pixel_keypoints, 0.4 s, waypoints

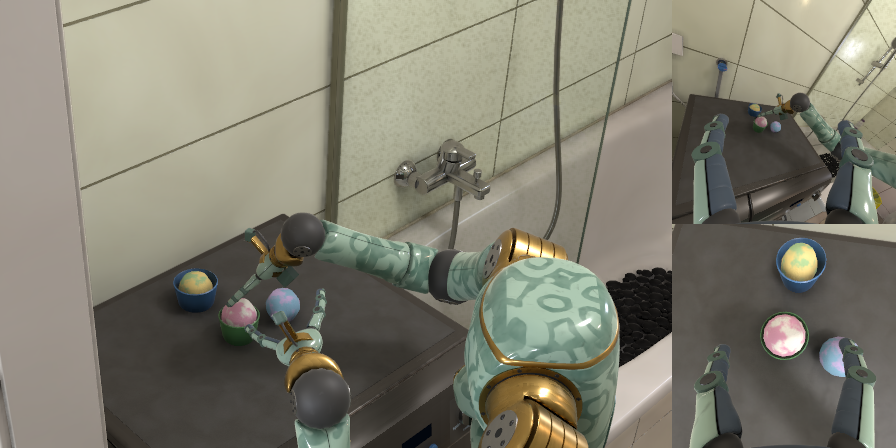R -139 101 1805, -52 49 70, 52 -47 71, 83, tips 0 -50 96, 0 49 97. L -63 110 1398, -26 -49 83, 90 -44 2, 83, tips 0 50 96, 0 -49 97. Camera 1223, 4 -82 -57

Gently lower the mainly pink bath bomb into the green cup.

R484522469427602470463553471t500501500i500500500 L472716500486603500412658500
